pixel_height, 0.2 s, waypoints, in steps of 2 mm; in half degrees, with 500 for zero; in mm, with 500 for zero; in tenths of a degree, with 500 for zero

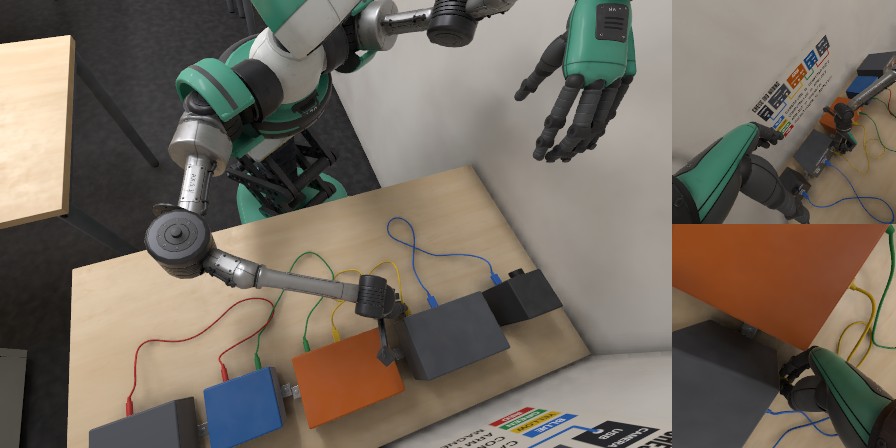R 209 718 139, 86 49 17, -49 87 0, 3, tips 16 57 118, 22 75 128, 3 74 127, -9 33 68, -20 34 62. L 288 295 310, -1 100 -8, 6 8 99, 96, tips 15 12 123, 21 -106 124, 4 -106 125, -13 -107 122, -28 -104 102. Base. Camera 1516, 5 90 44, 100 -6 0

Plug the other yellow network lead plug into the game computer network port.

R408309399501500500497t508516490i500482497m501491498r500500499l501500500 L533121609500498500500 B500500500
